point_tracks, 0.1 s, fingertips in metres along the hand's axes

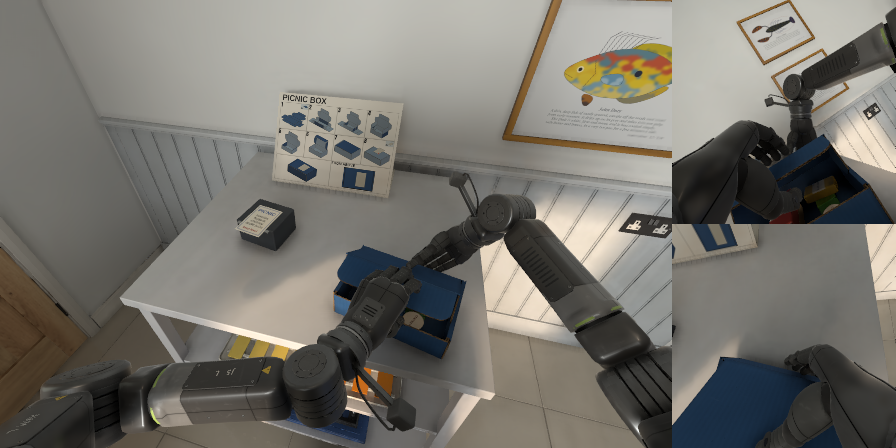R 176 86 710, -77 58 27, 35 4 94, 96, tips 15 -12 123, 21 106 124, 4 107 125, -13 106 121, -28 104 102. L 119 139 548, 48 18 86, -37 93 2, 46, tips 15 -18 124, 21 -78 125, 4 -79 125, -13 -78 122, -28 -79 109. Base. Head 6 41. Camera 1491, 0 -76 -65
0: (461.1, 230.7, 0.678)
1: (410.6, 263.5, 0.656)
2: (416.7, 259.5, 0.764)
3 thumb: (0.015, -0.012, 0.123)
4 index: (0.021, 0.106, 0.124)
5 middle: (0.004, 0.107, 0.125)
6 ring: (-0.013, 0.106, 0.121)
7 little: (-0.028, 0.104, 0.102)
10: (379.4, 307.2, 0.444)
11: (397.2, 321.3, 0.548)
12: (411.6, 286.0, 0.547)
13 thumb: (0.015, -0.018, 0.124)
14 index: (0.021, -0.078, 0.125)
15 middle: (0.004, -0.079, 0.125)
16 ring: (-0.013, -0.078, 0.122)
17 little: (-0.028, -0.079, 0.109)
base: (0.000, 0.000, 0.000)
head: (0.097, 0.707)

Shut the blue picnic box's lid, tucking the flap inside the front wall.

0: (461.5, 231.9, 0.676)
1: (410.2, 264.1, 0.655)
2: (417.0, 260.3, 0.763)
3 thumb: (0.015, -0.011, 0.123)
7 little: (-0.028, 0.104, 0.103)
10: (379.5, 313.0, 0.436)
11: (398.2, 328.3, 0.536)
12: (410.3, 300.6, 0.538)
13 thumb: (0.016, -0.032, 0.122)
14 index: (0.021, -0.068, 0.124)
15 middle: (0.004, -0.073, 0.124)
16 ring: (-0.013, -0.077, 0.122)
17 little: (-0.027, -0.079, 0.109)
head: (0.095, 0.707)
